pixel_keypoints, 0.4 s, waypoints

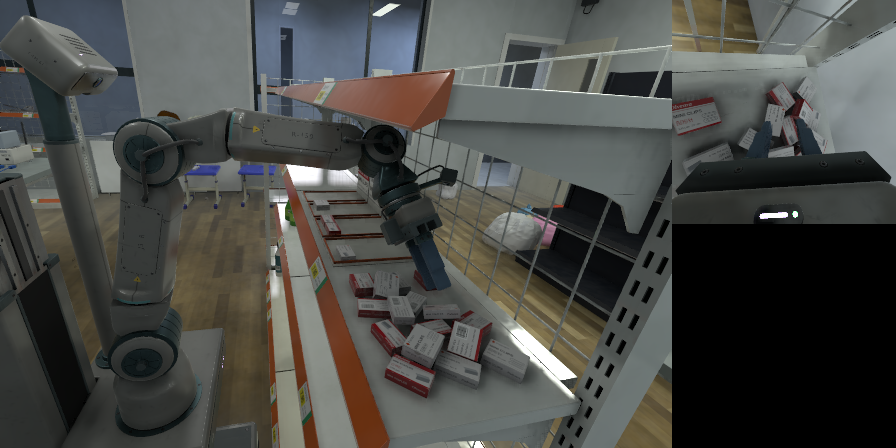R 154 88 491, 36 92 -15, 6 -19 -98, 35. Base. Camera 1280, 5 -92 -38

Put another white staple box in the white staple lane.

R566492509600589520603599523 B500500500
